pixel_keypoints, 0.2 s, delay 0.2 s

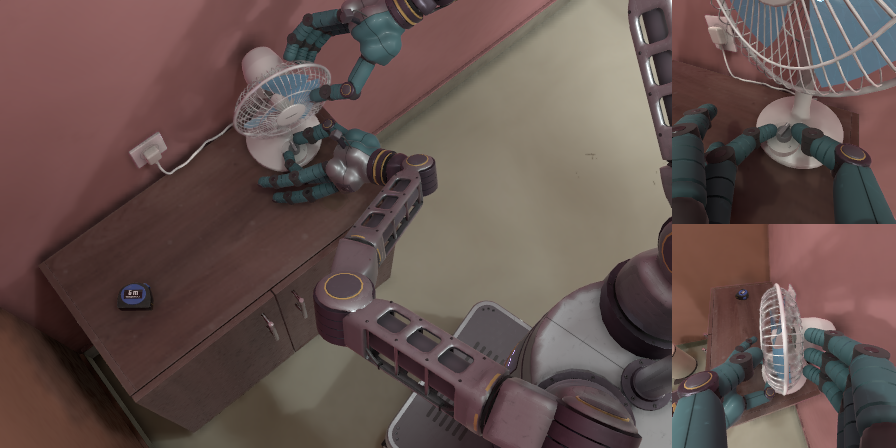R -54 -330 1758, -77 45 46, -37 -89 25, 70, tips 0 -51 231, 37 46 234, 0 47 234, -37 47 235. L -95 -185 1971, -80 -22 55, 44 -85 29, 22, tips 0 27 232, 37 -123 233, 0 -24 234, -37 -124 232. Camera 1840, -2 -34 -94

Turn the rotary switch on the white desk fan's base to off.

R517230500481295501469253499t500516496i500493498m500492498r500491499 L500399500465374501456399499t500502500i500499500m500499500r500500499
